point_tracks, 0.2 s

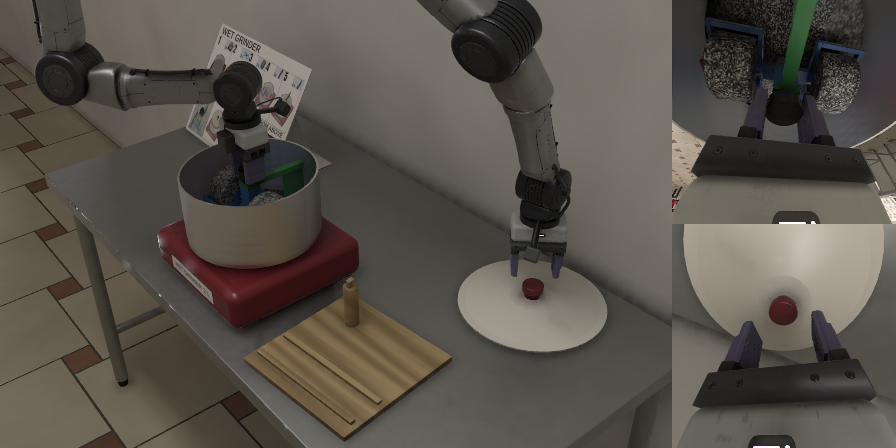R 363 77 1482, 5 84 54, -99 -3 14, 62. L -167 -101 1542, 4 83 55, 59 42 -69, 39. Base. Camera 987, -4 -84 -55
0: (539.6, 209.8, 1.417)
1: (556.8, 266.4, 1.477)
2: (510.7, 264.5, 1.488)
10: (240.4, 112.5, 1.476)
11: (255.1, 175.9, 1.522)
12: (239.3, 164.2, 1.562)
base: (0.000, 0.000, 0.000)

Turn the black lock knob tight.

0: (539.9, 209.6, 1.417)
1: (557.2, 266.2, 1.476)
2: (511.0, 264.4, 1.488)
10: (241.5, 111.8, 1.476)
11: (248.8, 176.2, 1.520)
12: (247.7, 162.6, 1.564)
